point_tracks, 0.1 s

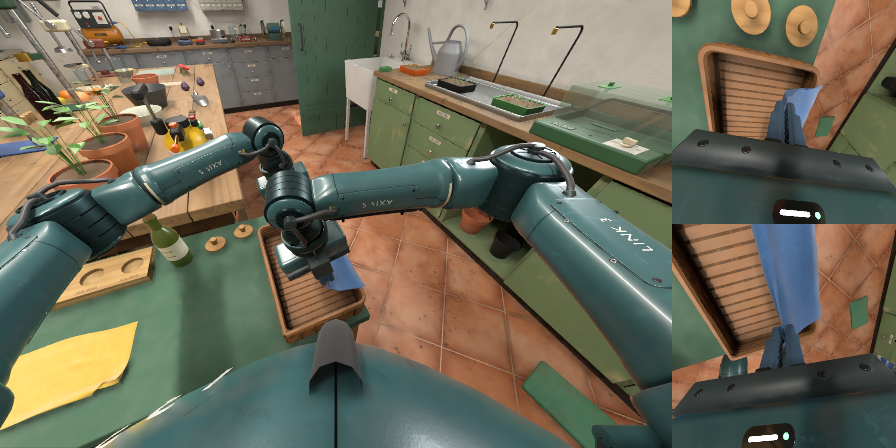R -21 104 444, 19 64 75, 90 -42 14, 7. L -99 -31 578, 18 64 74, 90 -41 14, 2. Base. Head 0 45. Camera 1297, 0 -71 -71
0: (307.8, 240.0, 0.354)
1: (318.4, 278.3, 0.442)
2: (330.6, 272.2, 0.446)
10: (279.7, 173.4, 0.488)
11: (300.7, 209.2, 0.579)
12: (292.7, 212.7, 0.576)
base: (0.000, 0.000, 0.000)
head: (0.000, 0.785)

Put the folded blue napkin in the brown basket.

0: (298.6, 247.3, 0.356)
1: (312.2, 283.4, 0.445)
2: (323.9, 277.3, 0.448)
10: (272.4, 178.9, 0.491)
11: (296.3, 212.8, 0.582)
12: (287.3, 217.1, 0.579)
head: (0.002, 0.783)
